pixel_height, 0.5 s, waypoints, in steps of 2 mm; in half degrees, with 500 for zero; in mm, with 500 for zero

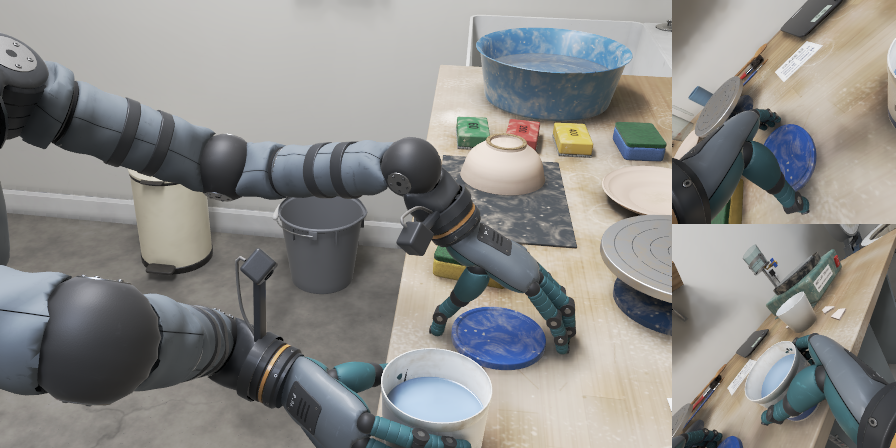R 91 492 516, 95 23 20, 21 0 -98, 93, tips 15 -11 123, 21 98 126, 4 98 126, -13 96 121, -28 95 107. L 183 535 678, 3 100 -1, -97 4 23, 96, tips 15 22 118, 21 -115 119, 4 -116 120, -13 -116 116, -29 -113 95. Camera 1442, 0 50 87, 100 0 0

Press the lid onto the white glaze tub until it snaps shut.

R435411475500500500485t501516504i500487501m500493500r500497501l501495502 L497338452500500499492t500479507i500521507m500518505r500523506l501517511
